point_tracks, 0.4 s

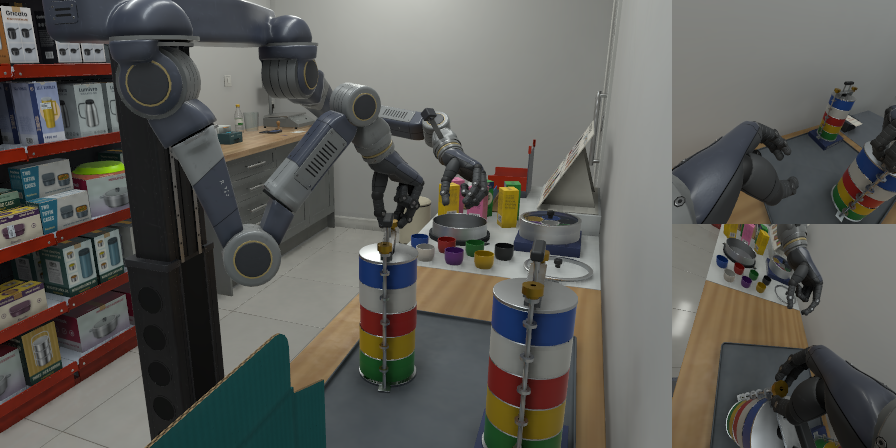R 103 -7 1017, -8 97 23, 84 -6 54, 19, tips 16 31 124, 25 65 125, 6 65 125, -10 43 57, -22 41 52. L 258 -50 1157, -34 86 -38, -81 -6 58, 32, tips 15 -23 124, 23 -70 125, 6 -70 125, -10 -41 66, -21 -39 59. Base. Camera 575, -2 -96 -29
0: (396.4, 155.1, 0.989)
1: (381.4, 219.7, 1.006)
2: (397.9, 218.6, 1.027)
3: (0.016, 0.031, 0.124)
4: (0.025, 0.065, 0.125)
5: (0.006, 0.065, 0.125)
6: (-0.010, 0.043, 0.057)
7: (-0.022, 0.041, 0.052)
10: (470.2, 153.7, 1.203)
11: (445.0, 198.8, 1.172)
12: (467.9, 199.8, 1.142)
13: (0.015, -0.023, 0.124)
14: (0.023, -0.070, 0.125)
15: (0.006, -0.070, 0.125)
16: (-0.010, -0.041, 0.066)
17: (-0.021, -0.039, 0.059)
base: (0.000, 0.000, 0.000)

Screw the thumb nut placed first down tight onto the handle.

0: (396.5, 153.9, 0.988)
1: (380.1, 218.7, 1.004)
2: (399.1, 217.4, 1.028)
3: (0.016, 0.028, 0.124)
4: (0.024, 0.067, 0.125)
5: (0.006, 0.067, 0.125)
6: (-0.010, 0.042, 0.057)
7: (-0.021, 0.041, 0.052)
10: (470.2, 153.7, 1.202)
11: (444.9, 198.8, 1.171)
12: (468.0, 199.8, 1.141)
13: (0.015, -0.024, 0.124)
